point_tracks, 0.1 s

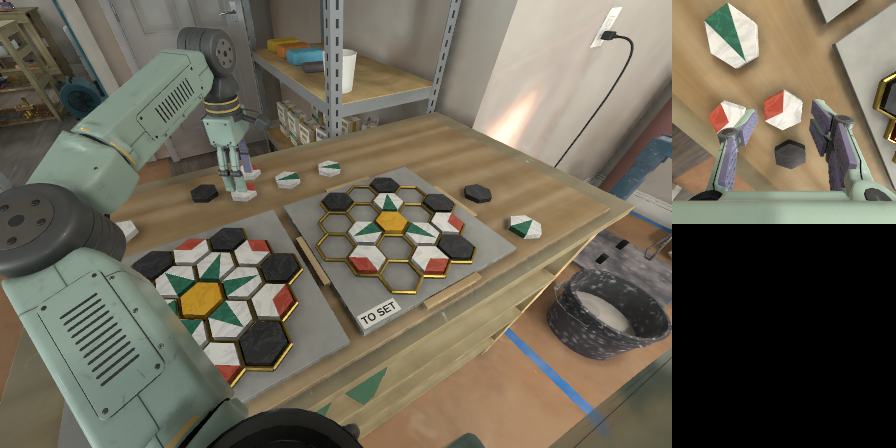R -218 -113 628, 0 73 69, -9 68 -72, 68. Base. Head -26 43. Camera 418, 0 -73 -69
0: (226.8, 123.6, 0.545)
1: (247.0, 164.2, 0.660)
2: (234.0, 185.3, 0.596)
base: (0.000, 0.000, 0.000)
head: (-0.458, 0.758)

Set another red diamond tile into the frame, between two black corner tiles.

0: (226.1, 123.4, 0.548)
1: (246.5, 163.7, 0.663)
2: (233.0, 184.7, 0.600)
head: (-0.455, 0.757)
